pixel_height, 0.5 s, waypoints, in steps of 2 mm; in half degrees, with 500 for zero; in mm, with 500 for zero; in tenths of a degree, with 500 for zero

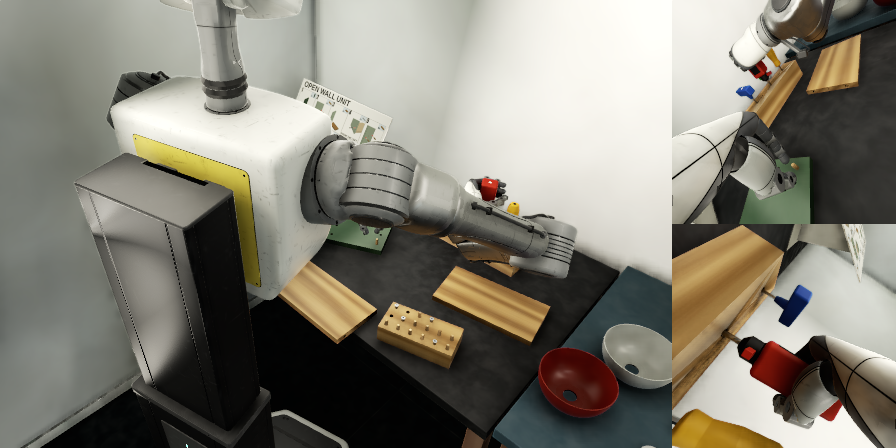R 454 812 1182, 94 10 34, -34 -2 94, 2, tips 17 37 131, 24 59 133, 6 51 132, -11 57 131. L 103 914 1156, 0 100 0, -99 0 -17, 5, tips 16 -35 134, 17 -66 135, 7 -47 80, -11 -43 71. Base. Camera 1736, 0 61 79, 100 0 0

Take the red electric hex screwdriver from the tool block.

R503183480500500500498t501524491i498487495m500497499r500494497 L371229411500500500501t500500500i500500500m499500499r500500500 B500500500
